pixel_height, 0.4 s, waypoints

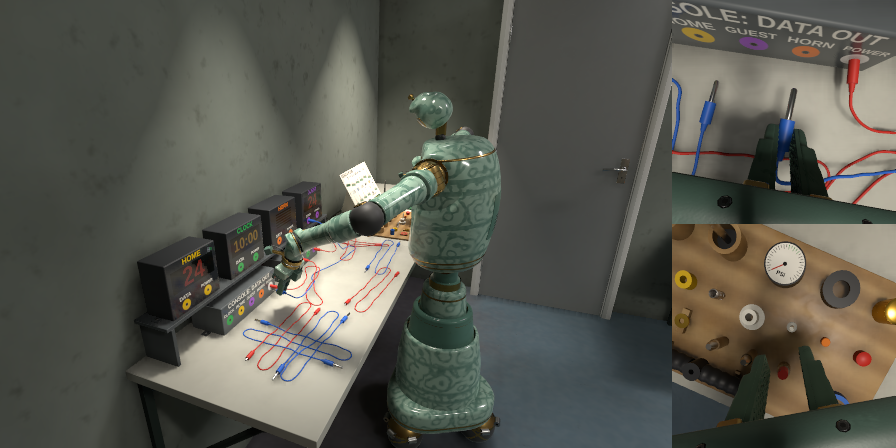R 397 628 2074, -24 97 -6, -23 0 97, 29. L -198 668 1176, -32 93 19, 48 -1 88, 12. Base. Camera 753, -1 34 94, 100 2 0

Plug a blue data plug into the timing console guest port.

R408200125 L268300057499490500488 B500500500
